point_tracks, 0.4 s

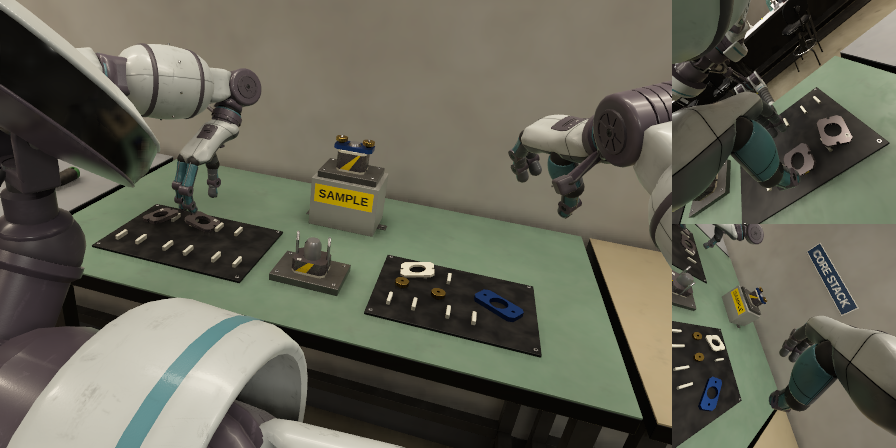R 327 -56 795, 25 55 80, -38 -70 60, 68, tips 21 14 153, 34 102 155, 9 102 155. L -299 -60 1129, -9 91 41, 36 -35 86, 76, tips 21 -10 153, 30 -106 155, 6 -106 155. Base. Camera 1412, 9 -89 -44
0: (552.8, 133.0, 0.700)
1: (564.0, 205.9, 0.769)
2: (528.5, 168.6, 0.822)
3: (0.021, 0.014, 0.153)
4: (0.034, 0.102, 0.155)
5: (0.009, 0.102, 0.155)
10: (198.0, 142.8, 1.079)
11: (211.4, 189.2, 1.170)
12: (185.8, 202.7, 1.087)
13: (0.021, -0.010, 0.153)
14: (0.030, -0.106, 0.155)
15: (0.006, -0.106, 0.155)
base: (0.000, 0.000, 0.000)

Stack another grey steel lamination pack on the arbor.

0: (552.6, 132.5, 0.700)
1: (564.0, 205.6, 0.769)
2: (528.2, 168.1, 0.823)
10: (197.3, 144.6, 1.083)
11: (210.8, 190.6, 1.174)
12: (184.4, 204.1, 1.092)
